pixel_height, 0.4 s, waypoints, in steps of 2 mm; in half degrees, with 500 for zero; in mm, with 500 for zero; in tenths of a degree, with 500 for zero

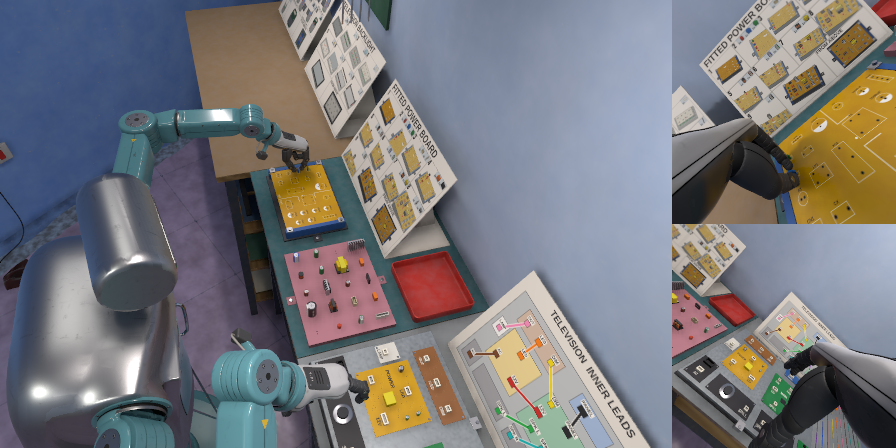R 5 796 296, 0 100 0, 96 0 28, 96, tips 15 -12 123, 21 106 124, 4 106 125. L -79 1015 1076, 8 100 2, -94 8 -33, 1, tips 15 -35 124, 16 -57 125, 7 -44 68. Base. Camera 1916, 3 76 65, 100 -3 0

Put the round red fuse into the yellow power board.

R322400560 L297165454500500500507t500505500i498493500m500500503 B500500500
